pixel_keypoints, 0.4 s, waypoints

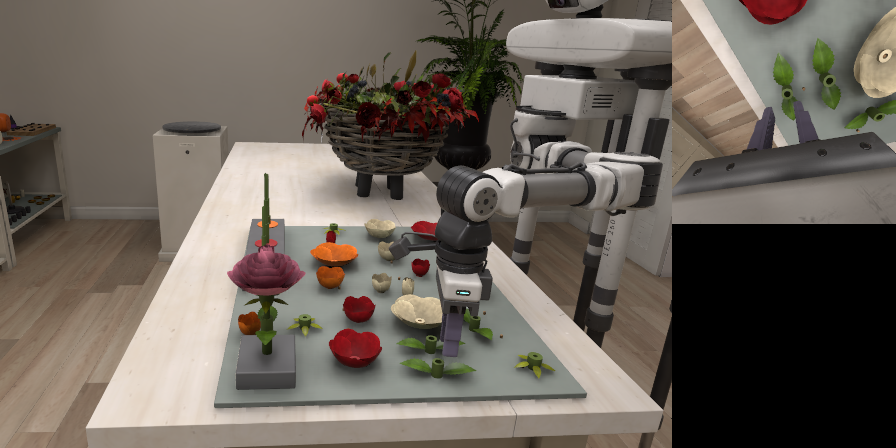R 166 171 751, -4 94 33, 10 -33 94, 28. Base. Camera 1381, 4 -94 -33

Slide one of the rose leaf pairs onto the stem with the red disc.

R609592529 B500500500
